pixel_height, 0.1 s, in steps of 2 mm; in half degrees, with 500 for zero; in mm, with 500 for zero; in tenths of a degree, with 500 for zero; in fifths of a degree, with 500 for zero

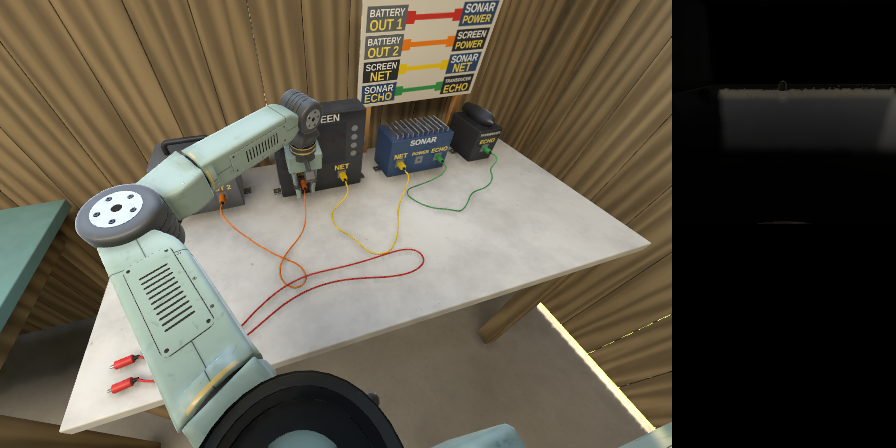R -88 475 593, -6 98 20, 96 0 29, 28. Base. Head -17 47. Camera 1321, 0 73 69, 100 0 0

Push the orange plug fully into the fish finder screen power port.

R304186426 B500500500
